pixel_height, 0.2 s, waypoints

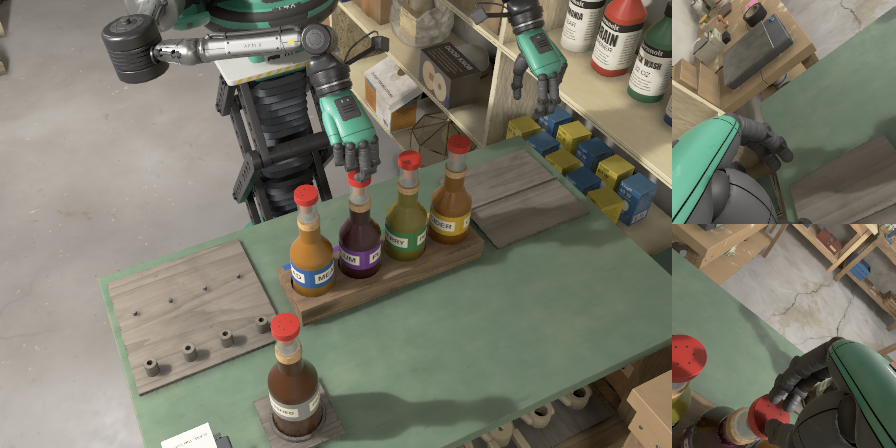R 17 751 870, 0 100 -1, 45 -1 -90, 12, tips 15 33 124, 24 61 125, 6 61 125, -10 40 66, -21 39 59. L 357 785 1094, -1 100 -1, -48 0 88, 53, tips 15 -13 124, 24 -80 126, 7 -81 125, -10 -40 66, -22 -40 59. Base. Camera 1043, -2 71 70, 100 3 0

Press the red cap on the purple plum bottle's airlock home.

R358174276501500501501t500500500i500500500m501500500r500500500l500500500 L529102257500500500499t500500500i500500500m500500500r500500499l500500500 B500500500
